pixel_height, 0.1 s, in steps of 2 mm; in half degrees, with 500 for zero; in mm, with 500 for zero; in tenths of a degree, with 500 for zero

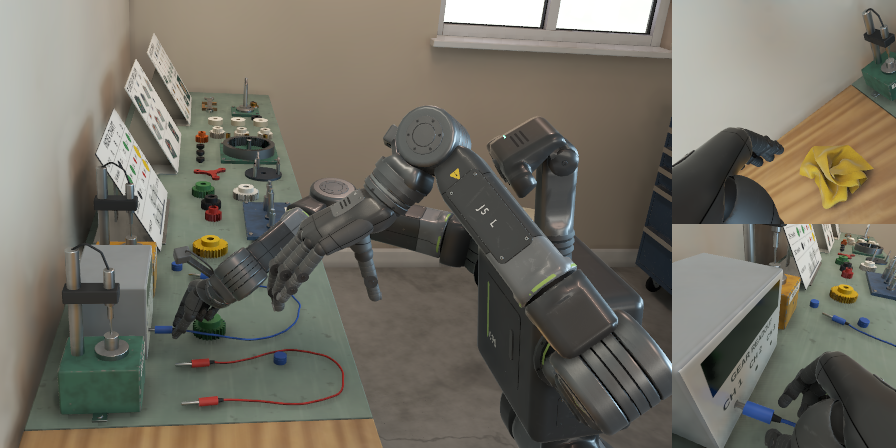R -243 766 1285, -49 87 -9, -16 1 99, 13, tips 15 27 124, 15 67 125, 7 44 70, -10 41 63, -22 39 56. L 22 433 829, 0 100 0, 99 0 15, 96, tips 15 12 123, 21 -106 124, 4 -106 125, -13 -107 122, -28 -104 102. Base. Camera 1663, 3 38 92, 100 -8 0

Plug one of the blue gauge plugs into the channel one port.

R177326449500500500499t500500500i500499500m500500502r500500502l500500502 L325292615500500500500 B500500500
